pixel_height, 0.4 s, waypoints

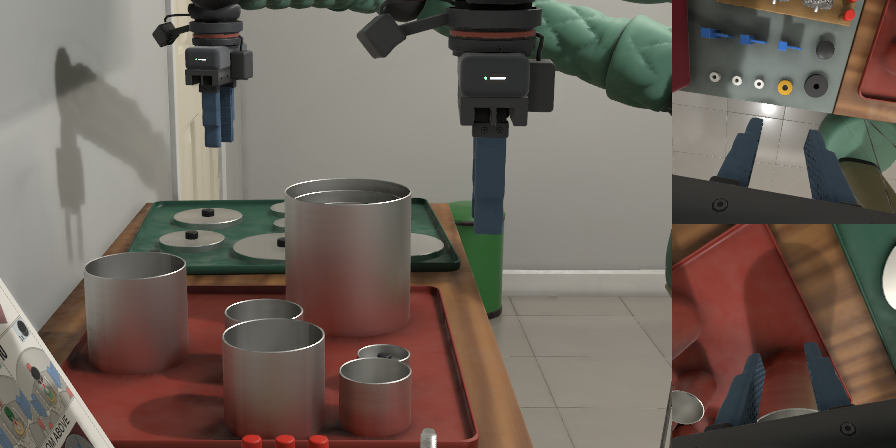R -157 242 1488, 0 100 0, 27 0 96, 36. L 114 193 827, 0 100 0, 9 0 100, 38. Base. Camera 479, 0 24 97, 100 0 0

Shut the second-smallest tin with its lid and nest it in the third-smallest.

R172149197500500500500 L486209287 B500500500
